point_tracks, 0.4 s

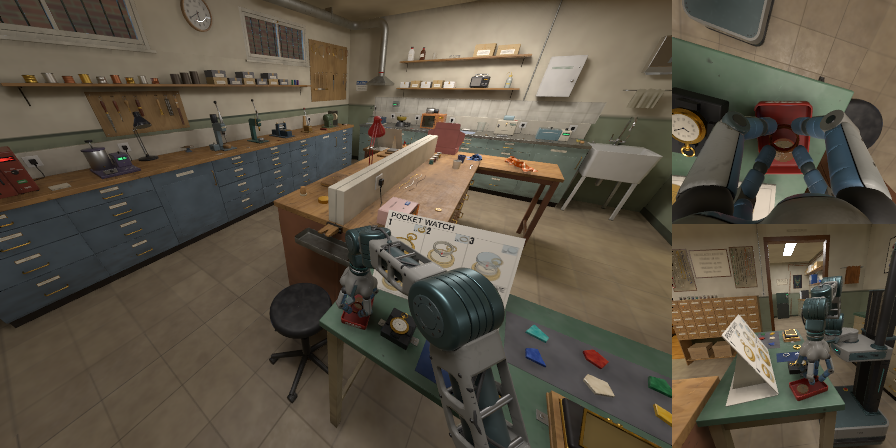R 68 265 724, 0 85 52, -43 -47 77, 37, tips 0 -26 158, 27 0 156, 0 30 157, -29 0 157. Base. Camera 658, 0 -85 -52
0: (357.9, 278.0, 0.661)
1: (360.5, 311.7, 0.702)
2: (351.6, 298.4, 0.746)
3: (0.000, -0.026, 0.158)
4: (0.027, 0.000, 0.156)
5: (0.000, 0.030, 0.157)
6: (-0.029, 0.000, 0.157)
base: (0.000, 0.000, 0.000)

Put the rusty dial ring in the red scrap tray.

0: (358.1, 277.8, 0.660)
1: (360.0, 310.5, 0.705)
2: (352.4, 299.1, 0.742)
3: (0.000, -0.023, 0.157)
4: (0.023, 0.002, 0.156)
5: (0.000, 0.025, 0.156)
6: (-0.025, 0.002, 0.155)
